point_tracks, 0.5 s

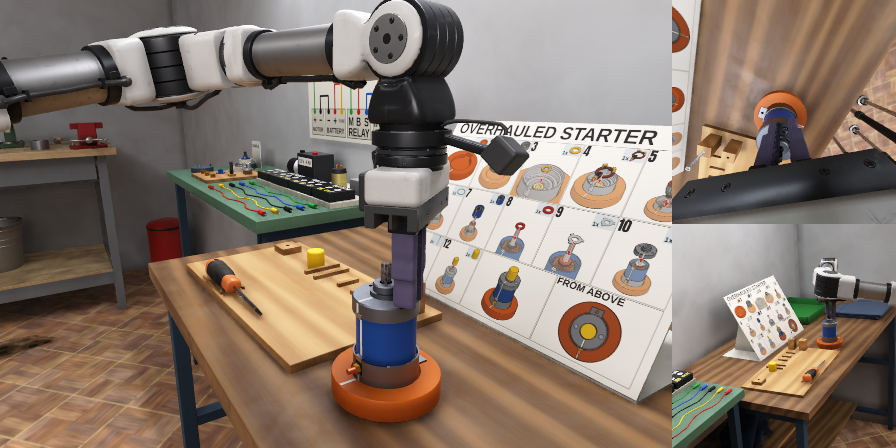R 70 64 445, 2 97 24, -43 23 -87, 13. Camera 298, -2 -97 -25
0: (409.8, 163.9, 0.415)
1: (412.6, 283.4, 0.459)
2: (402.4, 295.8, 0.430)

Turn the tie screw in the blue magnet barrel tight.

0: (407.5, 164.4, 0.412)
1: (414.2, 288.4, 0.447)
2: (396.8, 292.5, 0.438)
